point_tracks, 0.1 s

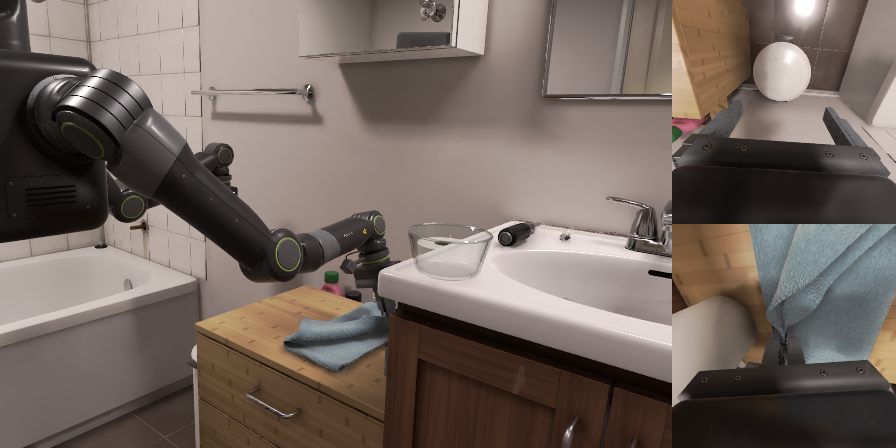R 120 207 1132, 25 96 11, -74 12 66, 7. L -338 7 1461, -3 98 21, -77 -16 62, 110. Camera 479, 3 -98 -21
0: (375.5, 263.7, 1.119)
1: (393.0, 314.3, 1.123)
2: (383.3, 314.2, 1.141)
10: (218.5, 184.7, 1.435)
11: (205.8, 222.1, 1.501)
12: (233.5, 229.2, 1.420)

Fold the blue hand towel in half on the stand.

0: (375.4, 263.6, 1.119)
1: (396.5, 314.2, 1.117)
2: (380.0, 314.1, 1.147)
10: (218.5, 184.7, 1.435)
11: (205.8, 222.1, 1.501)
12: (233.6, 229.2, 1.420)
